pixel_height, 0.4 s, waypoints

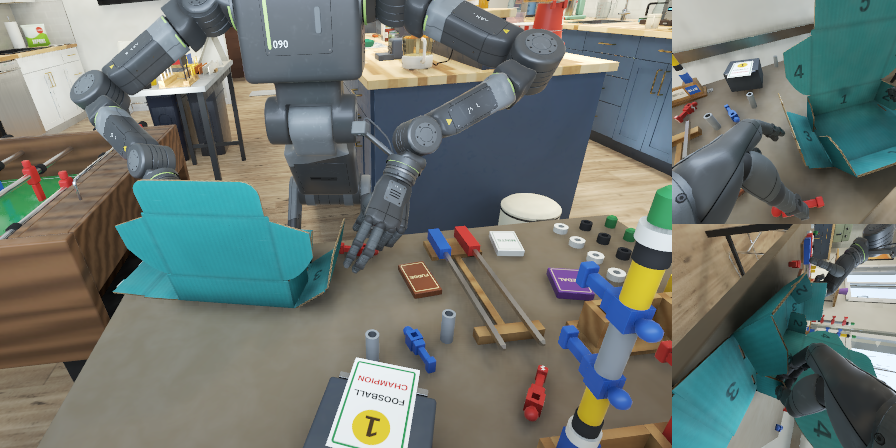R -296 392 601, -11 63 -77, 99 0 -14, 0, tips 15 42 121, 23 54 124, 6 54 122, -10 43 56, -22 41 51. L 14 393 631, -48 87 12, 11 -7 99, 96, tips 15 12 123, 24 -106 124, 7 -106 125, -10 -40 66, -22 -39 60. Base. Camera 450, -3 48 87, 100 5 0

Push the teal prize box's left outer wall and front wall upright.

R183261053501500500500t507525486i498486493m500491496r500500500l501499500 L346249044499500500500t500500500i500500500m500500500r500500500l500500499 B500500500
